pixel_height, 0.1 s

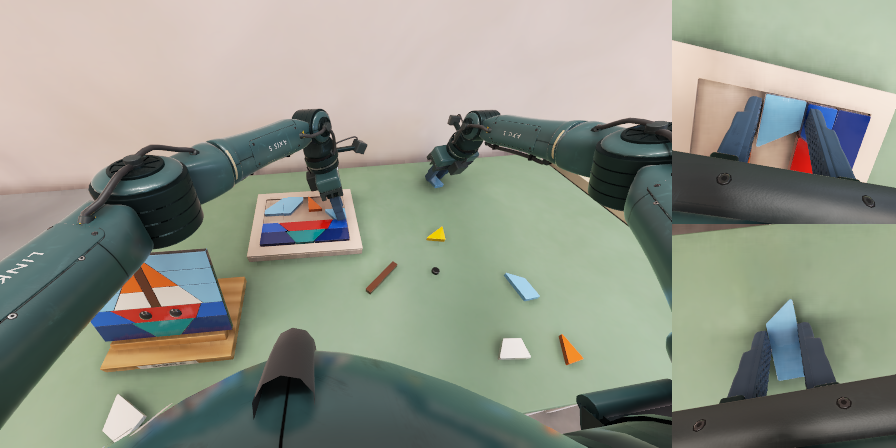R 288 438 623, -12 91 40, 96 0 29, 26. L 8 421 460, 26 96 -5, 10 -8 -99, 41. Base. Head -8 46. Camera 460, 0 72 70, 100 0 0

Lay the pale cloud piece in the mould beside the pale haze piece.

R433170040500497500492 L339203057500497500484 B500500500
